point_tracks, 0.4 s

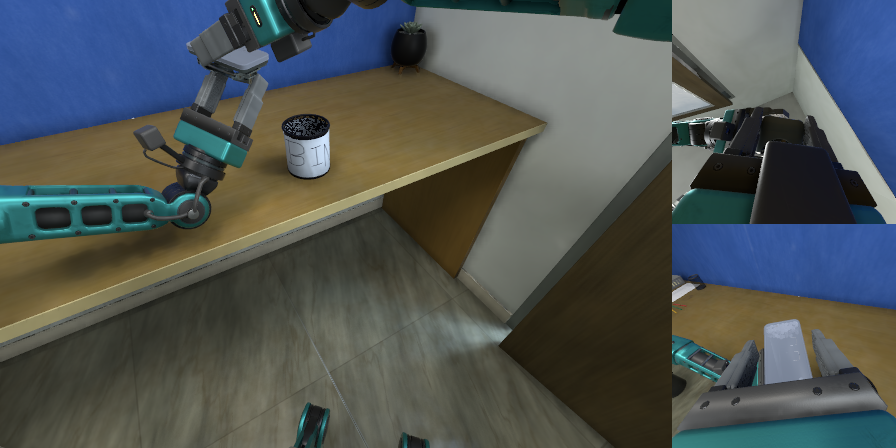R -142 -240 392, -79 -2 61, 48 -63 61, 75. L -143 -217 440, 42 -90 -8, -87 -43 23, 59. Camera 372, 0 -70 -71
0: (291.5, 1.5, 0.319)
1: (200.1, 50.9, 0.363)
2: (250.9, 32.2, 0.420)
10: (206.9, 151.4, 0.449)
11: (217.8, 68.7, 0.449)
12: (260.0, 85.3, 0.431)

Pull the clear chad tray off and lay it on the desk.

0: (291.6, 1.1, 0.318)
1: (211.8, 46.3, 0.374)
2: (241.7, 35.3, 0.408)
10: (206.9, 151.2, 0.449)
11: (220.2, 69.4, 0.448)
12: (257.4, 84.1, 0.432)
